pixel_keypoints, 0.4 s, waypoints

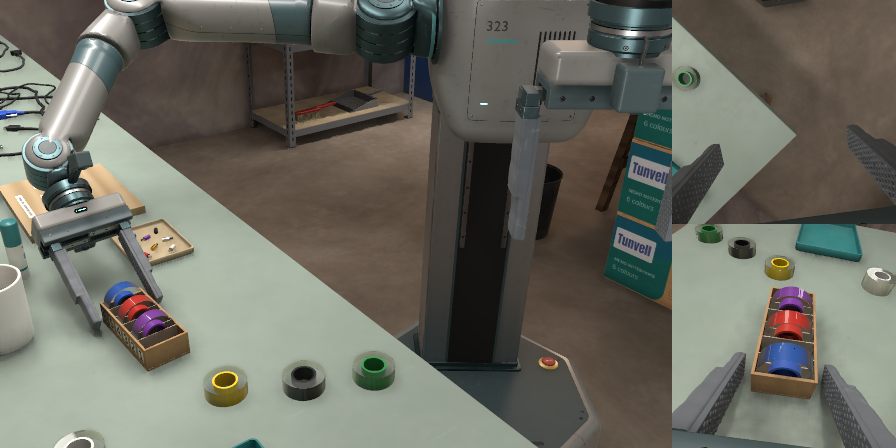R -292 114 932, 53 80 -29, -76 30 -57, 79. L 240 0 630, 0 89 46, 100 1 -2, 128. Camera 552, 0 -89 -46

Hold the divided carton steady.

R254517500320603499258640502 L779313500834499500676498500
